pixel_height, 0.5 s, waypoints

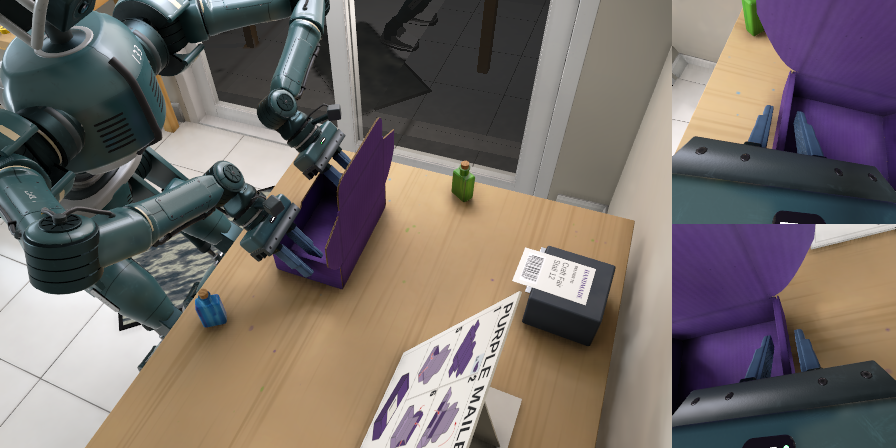R -117 801 628, 64 71 -29, -40 -1 -91, 30. L -34 800 821, 65 70 -29, -40 -1 -92, 30. Base. Camera 852, -7 74 66, 100 9 0

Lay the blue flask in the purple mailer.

R270244110512507506512 L335149112484487507504 B500500500
